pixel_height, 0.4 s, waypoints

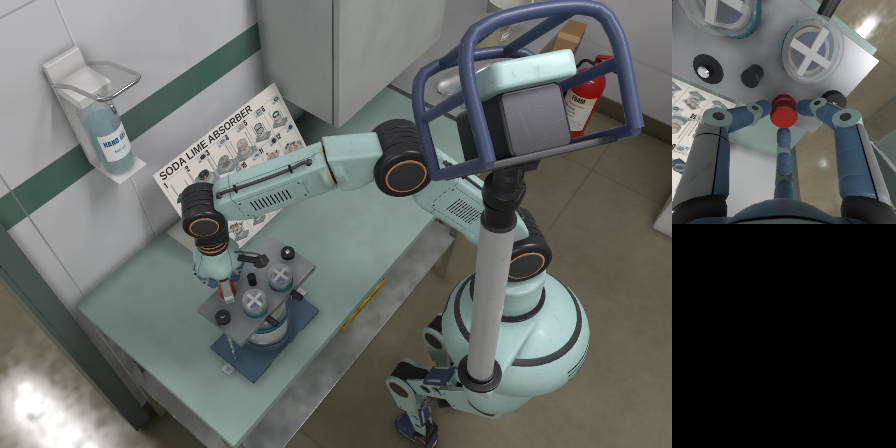R -224 1043 615, 1 100 0, -65 1 -76, 34, tips 0 -25 146, 22 13 147, -22 12 146. Base. Camera 1283, 0 80 60, 100 0 0

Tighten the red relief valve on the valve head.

R225284240500500500479t500510498i487493496m513493496 B500499500
